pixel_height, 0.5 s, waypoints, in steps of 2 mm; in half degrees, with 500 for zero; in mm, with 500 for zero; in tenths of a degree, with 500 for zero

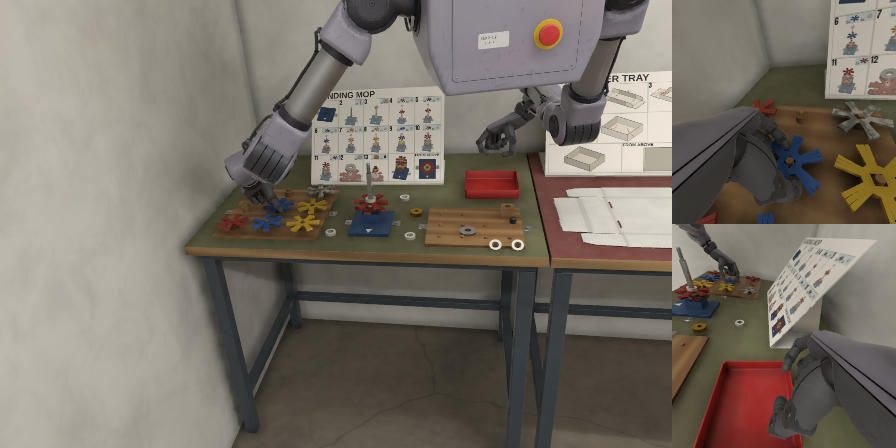R 407 627 1492, -20 92 -34, -80 4 60, 21, tips 15 22 108, 23 71 109, 5 43 74, -11 40 66, -27 37 59. L -243 684 1420, 40 91 10, 36 -5 -93, 28, tips 15 -17 124, 23 -75 126, 5 -44 74, -11 -40 65, -27 -38 60. Base. Camera 1494, -5 47 88, 100 10 0

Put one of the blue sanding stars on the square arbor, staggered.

R494156433500500500501t499499500i500500500m500500500r500500499l500500500 L275204405500500500479t500489499i499513498m500500498r500500498l500500498 B500500500
